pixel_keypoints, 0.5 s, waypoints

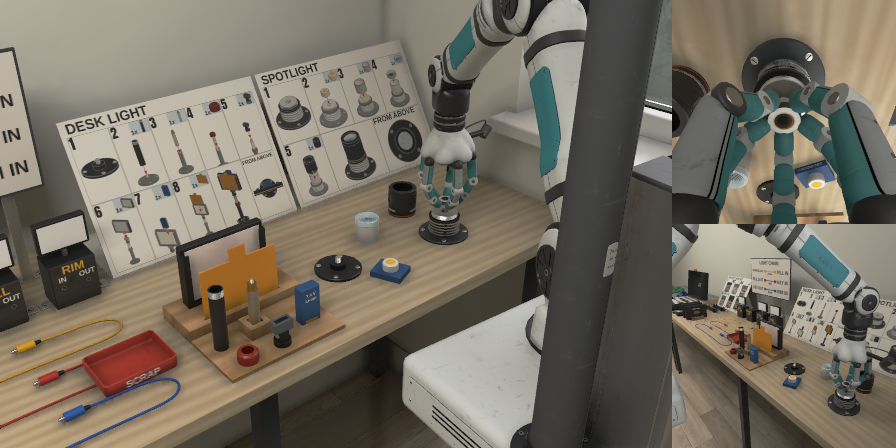R 216 -52 1495, 2 88 47, -33 45 -83, 24, tips 0 -20 147, 19 -6 147, 11 16 147, -12 16 146, -19 -6 146. Base. Camera 753, -2 -88 -48

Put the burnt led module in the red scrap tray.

R604309458603395456599404464t500519490i476508485m486479485r514481485l523507485
